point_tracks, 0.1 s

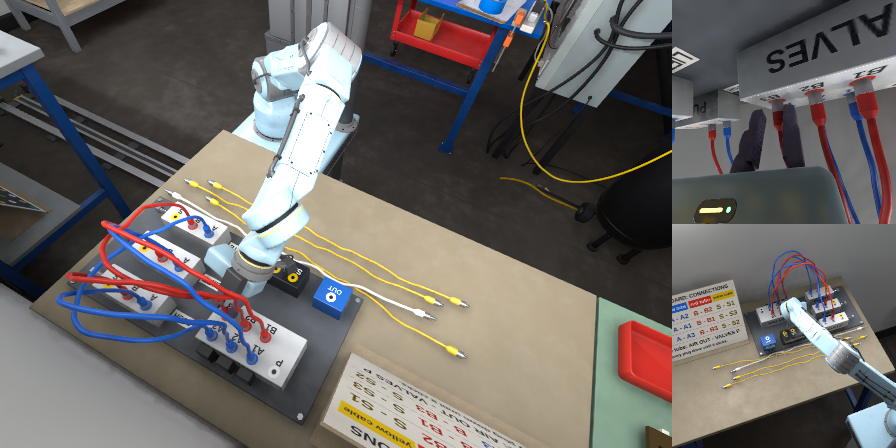R -179 147 590, -46 82 34, 78 56 -29, 21. Camera 665, 9 -56 -82
0: (257.2, 253.5, 0.550)
1: (221.9, 301.6, 0.596)
2: (238.6, 316.6, 0.585)

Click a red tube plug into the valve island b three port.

0: (258.3, 252.4, 0.549)
1: (223.0, 300.6, 0.595)
2: (239.7, 315.7, 0.584)
